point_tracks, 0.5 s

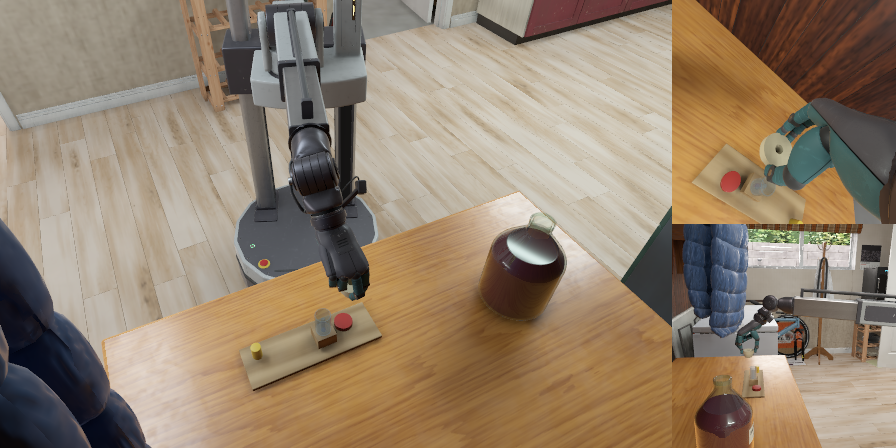R 30 118 907, 1 70 72, 46 64 -62, 40, tips 16 13 123, 24 69 123, 7 68 123, -8 29 65, -17 31 56. Camera 1694, -1 -70 -71
0: (351.4, 242.8, 0.821)
1: (343.0, 273.4, 0.926)
2: (358.0, 295.8, 0.888)
3: (0.016, 0.013, 0.123)
4: (0.024, 0.069, 0.123)
5: (0.007, 0.068, 0.123)
6: (-0.008, 0.029, 0.065)
7: (-0.017, 0.031, 0.056)

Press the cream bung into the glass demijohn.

0: (415.4, 211.3, 0.811)
1: (401.4, 248.3, 0.912)
2: (414.9, 264.6, 0.883)
3: (0.016, 0.026, 0.120)
4: (0.022, 0.058, 0.121)
5: (0.006, 0.060, 0.120)
6: (-0.008, 0.029, 0.063)
7: (-0.017, 0.031, 0.058)
